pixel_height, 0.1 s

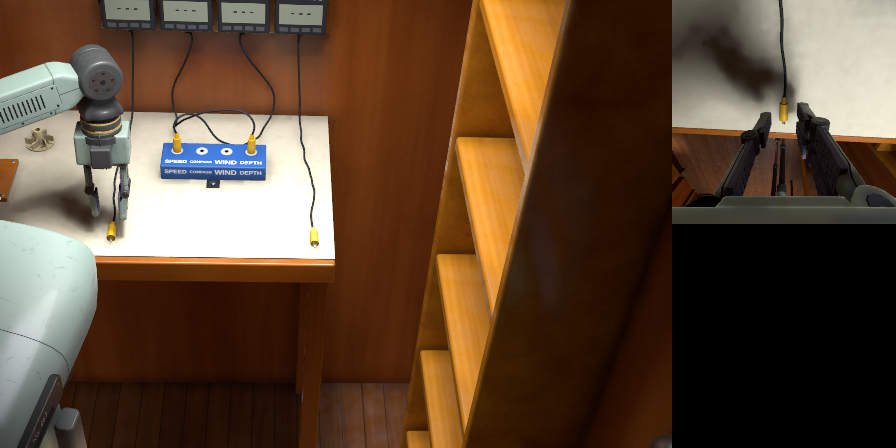R -316 1145 1281, 1 99 -12, 100 0 9, 32. Camera 1206, 4 67 74, 100 -6 0

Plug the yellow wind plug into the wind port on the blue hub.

R109209047499500500496
